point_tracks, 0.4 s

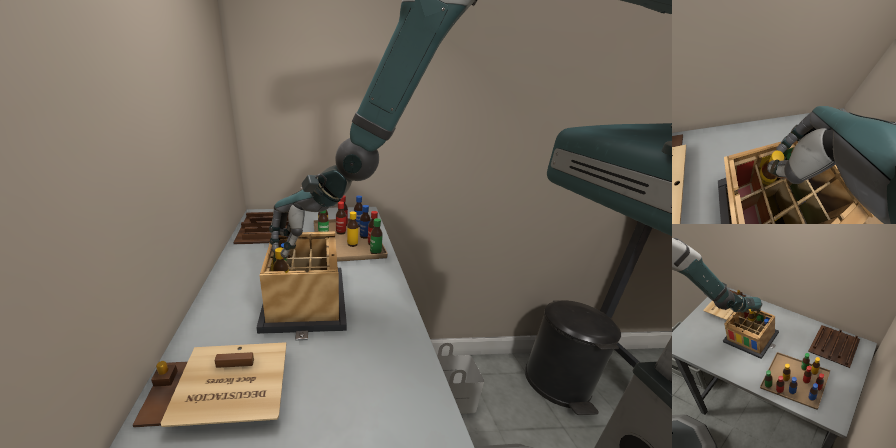R -112 49 642, -28 95 12, -71 -29 64, 6, tips 16 31 124, 16 61 126, 7 44 69. Base. Camera 1254, -1 -91 -42
0: (295.5, 189.7, 0.628)
1: (283.5, 249.4, 0.634)
2: (275.7, 244.9, 0.651)
3: (0.016, 0.031, 0.124)
4: (0.016, 0.061, 0.126)
5: (0.007, 0.044, 0.069)
base: (0.000, 0.000, 0.000)

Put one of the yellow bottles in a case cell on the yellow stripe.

0: (303.1, 204.1, 0.645)
1: (284.6, 260.6, 0.646)
2: (278.6, 256.1, 0.662)
3: (0.016, 0.032, 0.124)
4: (0.016, 0.060, 0.126)
